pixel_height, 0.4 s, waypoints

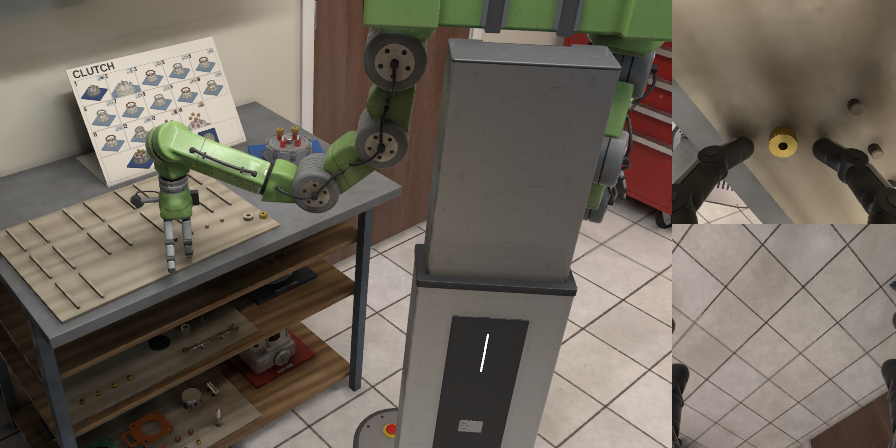R 633 890 1520, 0 100 0, -100 0 6, 126, tips 18 -74 147, 18 74 147, -18 74 147, -18 -74 147. L -312 947 1328, 0 100 0, -20 0 98, 126, tips 18 101 129, 18 -104 128, -18 -27 146, -18 28 147. Base. Camera 976, 2 55 83, 100 -3 0

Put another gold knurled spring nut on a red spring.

R588188085500500500500 L179246024500500500500t500500500i500499498m500499500r500500500 B500500500
